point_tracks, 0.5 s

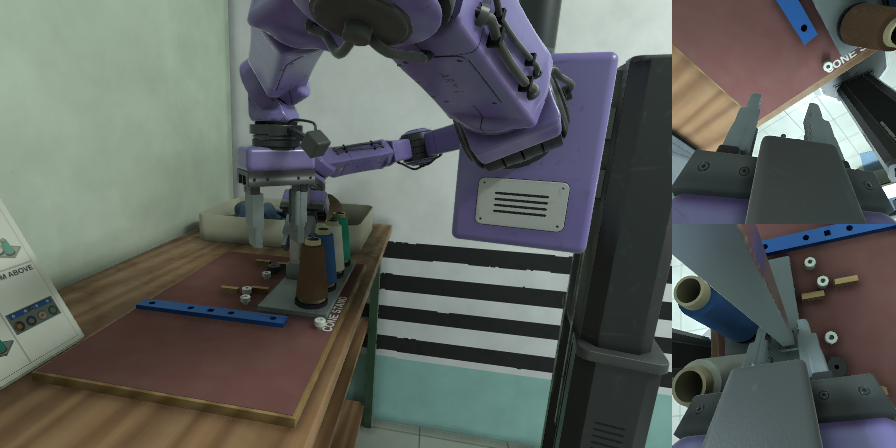R -83 41 869, -17 84 -51, -98 -7 20, 30. L -83 16 595, -3 97 23, 87 -9 48, 50. Base. Camera 341, 3 -97 -23
0: (306.4, 195.7, 0.931)
1: (306.5, 244.2, 0.864)
2: (282.9, 242.1, 0.874)
10: (275.3, 147.4, 0.567)
11: (298.7, 231.7, 0.612)
12: (251.5, 236.9, 0.578)
base: (0.000, 0.000, 0.000)

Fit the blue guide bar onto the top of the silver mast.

0: (309.5, 181.3, 0.945)
1: (309.5, 228.8, 0.881)
2: (286.5, 227.0, 0.893)
10: (260.9, 160.8, 0.589)
11: (281.2, 240.7, 0.636)
12: (241.6, 247.4, 0.597)
